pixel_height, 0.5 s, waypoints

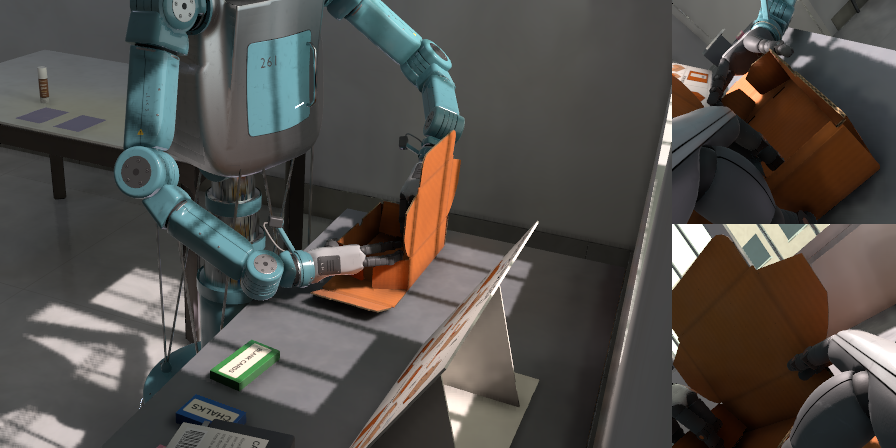R 92 700 1412, 49 14 86, 87 -18 -47, 96, tips 15 -20 119, 21 112 121, 4 113 121. L 188 734 1564, -2 100 -5, 42 5 91, 22, tips 15 -22 125, 15 -73 126, 6 -45 74. Base. Camera 763, 2 42 91, 100 -5 0

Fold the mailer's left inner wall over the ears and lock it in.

R365245061501500502500t500500500i501503497m497500500 L410219048500500500490t500494498i500508498m501502500 B500500500
